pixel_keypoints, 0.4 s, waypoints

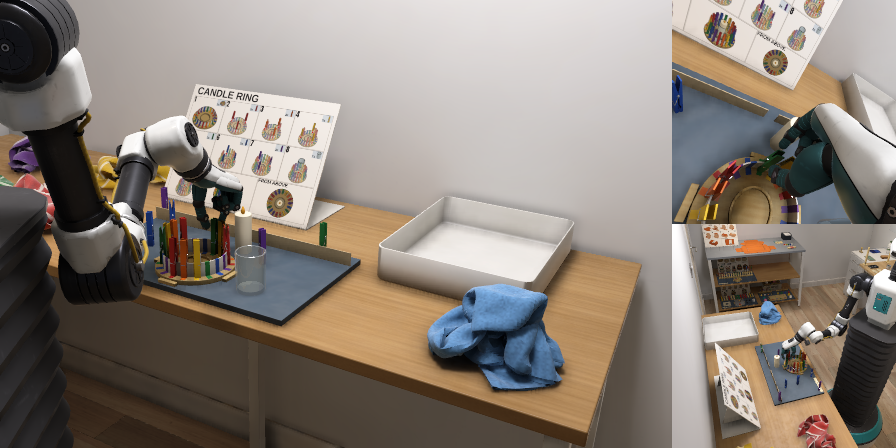R -237 -8 1373, -8 88 46, 64 -31 71, 13, tips 15 27 124, 16 67 125, 6 43 71, -10 41 62, -22 40 56. Base. Camera 586, 3 -93 -36

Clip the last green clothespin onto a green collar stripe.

R386380495382470494393464491t500502500i500497500m500500503r500499504l500499503 B500500500
